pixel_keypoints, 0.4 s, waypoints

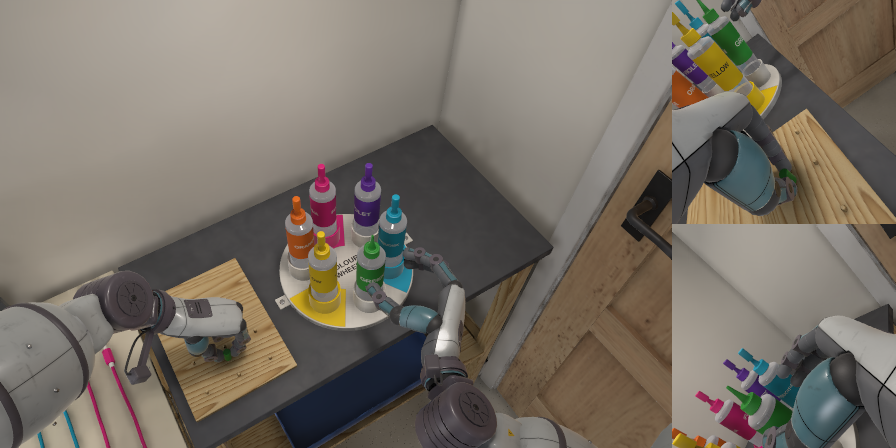R 96 84 921, -65 -46 60, 74 -55 39, 63, tips 21 16 153, 34 99 154, 9 99 154. L -191 219 985, 2 60 80, -90 35 -24, 0, tips 21 -45 153, 25 -73 154, 9 -54 82. Base. Camera 1757, -1 -59 -81

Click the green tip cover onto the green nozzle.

R615638500539599499577553501t500500500m500501500 L375602436382662442396653443t503490497i501511497m500500498 B500500500
